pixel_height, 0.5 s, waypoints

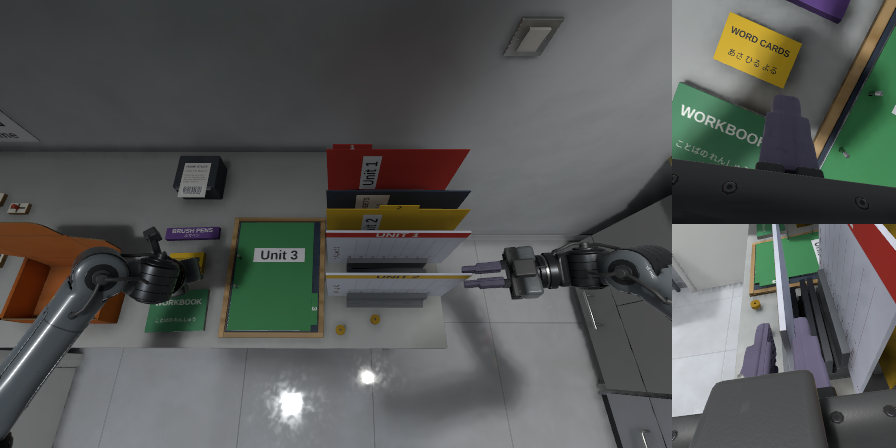R 276 644 169, -94 34 0, 0 -1 100, 19. L -353 738 211, -16 92 35, 96 7 26, 0. Base. Head 0 66. Camera 844, 0 91 41, 100 0 0

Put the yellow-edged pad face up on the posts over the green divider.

R465276198500500500481 L188269106500500500501 B500500500
